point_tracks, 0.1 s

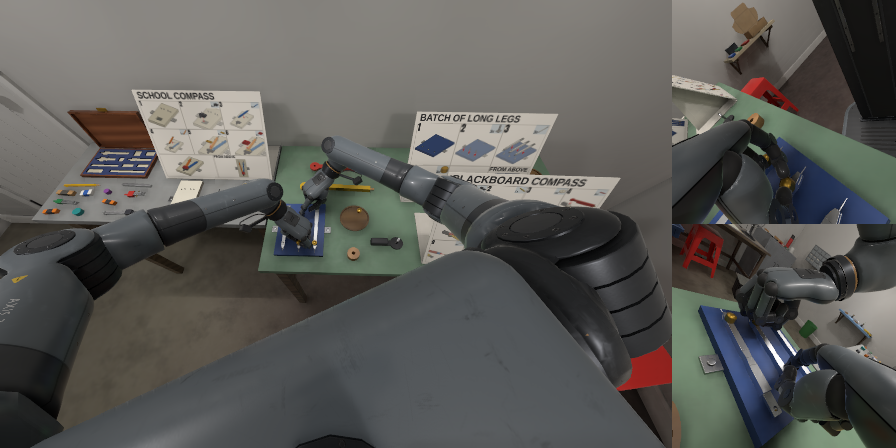R -74 -64 803, -12 54 83, -84 39 -37, 0, tips 35 77 94, 30 110 121, 6 40 65, -13 38 59. L -117 59 734, 0 48 88, -93 -32 17, 2, tips 18 -32 107, 25 -57 109, 6 -45 64, -13 -42 57. Base. Head -24 61. Camera 696, 0 -48 -88
0: (316.2, 182.0, 0.703)
1: (316.9, 204.2, 0.807)
2: (312.0, 206.2, 0.800)
3: (0.035, 0.077, 0.094)
4: (0.030, 0.110, 0.121)
5: (0.006, 0.040, 0.065)
6: (-0.013, 0.038, 0.059)
10: (293.1, 223.5, 0.628)
11: (296.2, 239.8, 0.736)
12: (302.3, 242.0, 0.732)
13: (0.018, -0.032, 0.107)
14: (0.025, -0.057, 0.109)
15: (0.006, -0.045, 0.064)
16: (-0.013, -0.042, 0.057)
base: (0.000, 0.000, 0.000)
head: (-0.413, 1.073)

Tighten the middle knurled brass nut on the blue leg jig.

0: (316.2, 182.3, 0.705)
1: (317.0, 204.3, 0.809)
2: (312.2, 206.3, 0.802)
4: (0.031, 0.107, 0.122)
10: (293.7, 224.0, 0.629)
11: (297.1, 239.6, 0.737)
12: (301.9, 242.9, 0.732)
13: (0.019, -0.044, 0.102)
14: (0.024, -0.046, 0.102)
